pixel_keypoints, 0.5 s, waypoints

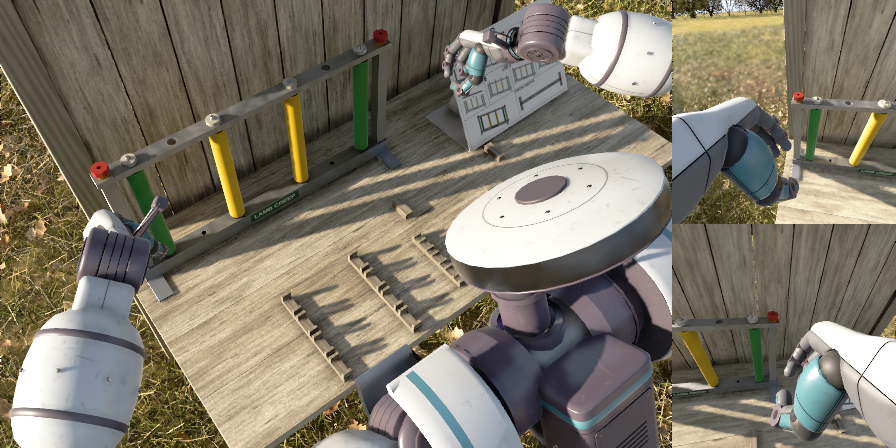R 249 -305 1360, -41 62 67, -19 -78 60, 11, tips 25 36 133, 26 81 135, 9 54 93. L -337 33 1107, 26 20 94, 86 38 -32, 42, tips 21 -27 153, 34 -89 155, 9 -89 154. Base. Camera 1326, -4 -60 -80

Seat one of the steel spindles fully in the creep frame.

R646224500617299498612283501t500500500i500500500m500500500 L269506501323536502298517500t500501500i500499500m500500500 B500500500
